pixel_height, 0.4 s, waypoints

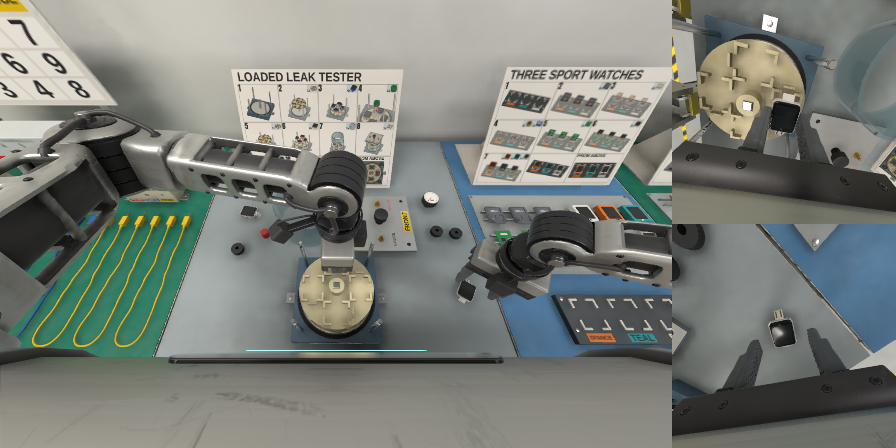R 303 478 144, 0 100 0, 84 0 -55, 58. L 1 406 176, -1 100 -1, 1 1 100, 33. Base. Head 0 58. Camera 527, 0 85 53, 100 0 0

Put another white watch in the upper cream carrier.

R468288023500501500500 L336260106500500500468 B500500500
